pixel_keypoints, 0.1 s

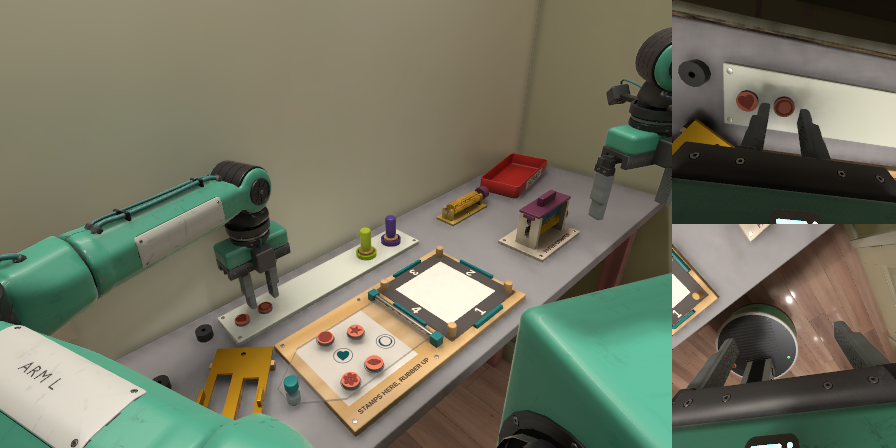R 450 -32 659, 8 86 51, 97 -19 17, 110. L -127 123 750, 7 86 51, 78 -37 50, 32. Camera 518, -7 -86 -51

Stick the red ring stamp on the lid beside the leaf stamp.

R815354500755479500827457500 L415520503
